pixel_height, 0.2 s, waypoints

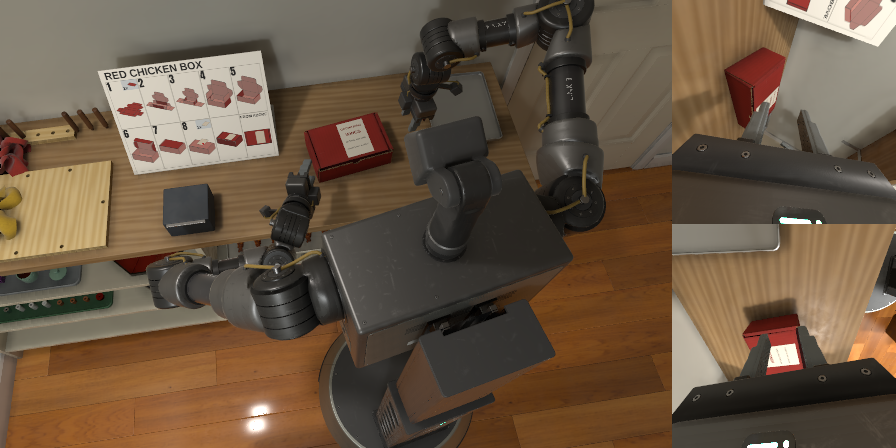R 165 1054 826, -12 99 9, 30 12 -95, 40. L -96 1073 681, 15 34 93, -11 -93 36, 40. Base. Camera 1226, -2 90 45, 100 3 0

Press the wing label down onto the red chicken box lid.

done
